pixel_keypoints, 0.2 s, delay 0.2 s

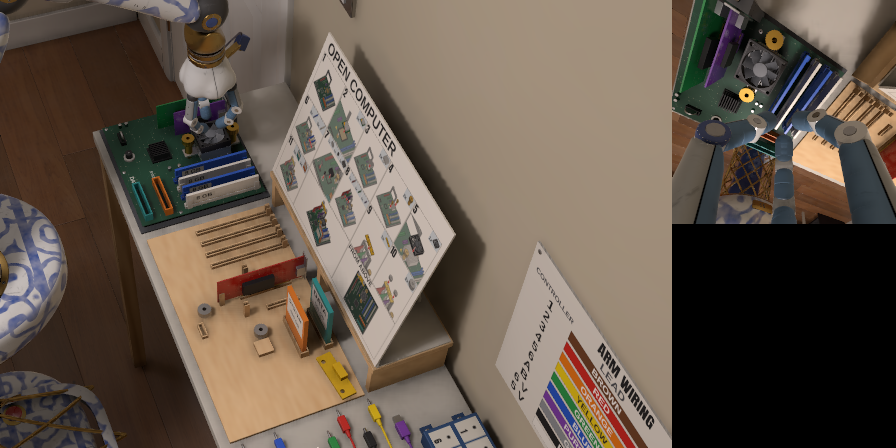R -214 -177 1863, -6 60 80, 41 74 -53, 18, tips 0 -17 146, 15 9 147, -15 8 146. Base. Camera 1516, 6 -62 -78

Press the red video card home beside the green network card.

R394344475392408475399429476t500500500i500500500m499500500 B500500500
